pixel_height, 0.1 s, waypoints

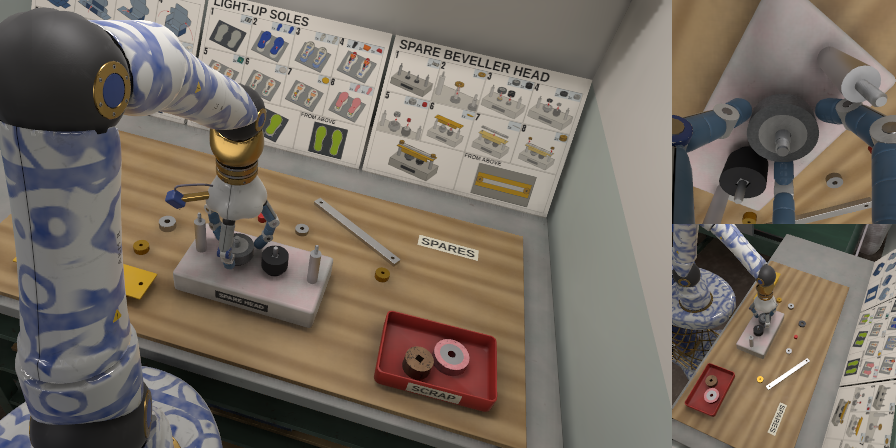R -84 631 614, 0 100 0, 17 0 99, 57, tips 0 -37 147, 32 18 147, -32 18 146. Base. Camera 721, 9 67 73, 99 -13 0

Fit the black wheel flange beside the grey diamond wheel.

R236242094500502500499i500500500m500500500 B500500500
